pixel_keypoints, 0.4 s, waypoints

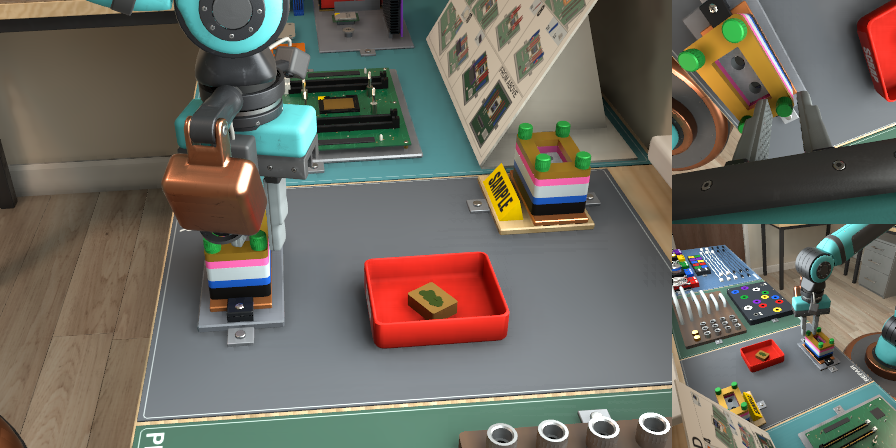R -71 8 770, 4 83 55, 98 9 -20, 25. Camera 506, -3 -84 -55

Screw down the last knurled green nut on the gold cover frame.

R408298492394479490447481495
